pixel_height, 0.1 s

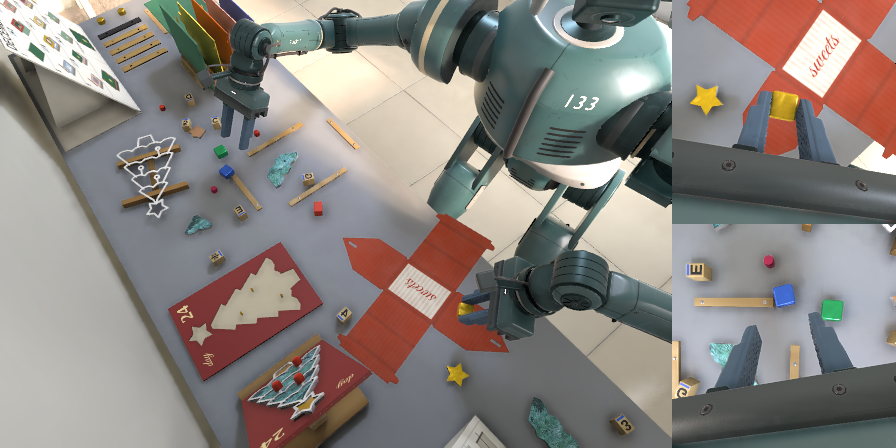R -261 735 653, -32 87 -38, -76 0 65, 46. L 178 736 260, -48 87 13, 28 1 96, 25. Base. Camera 816, -5 86 51, 100 6 0

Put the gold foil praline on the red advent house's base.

R234137081500500500500 L446298068501496501499 B500500500
